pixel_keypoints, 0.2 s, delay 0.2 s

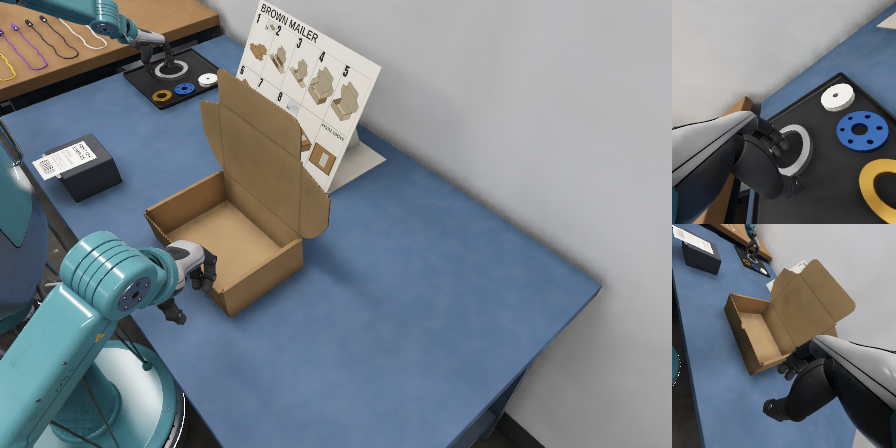R -207 107 716, 0 68 73, 30 -70 65, 43, tips 15 18 125, 21 76 125, 4 76 125. L -501 -443 1449, 2 66 75, -51 65 -56, 43, tips 15 -18 124, 21 -76 125, 4 -76 125. Base. Camera 1597, 0 -68 -73

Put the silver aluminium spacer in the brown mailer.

R333529500342640498365583502t500500500i500500500m500501500 L315218509317285507335267510t500500500i500500500m500501500 B500500500
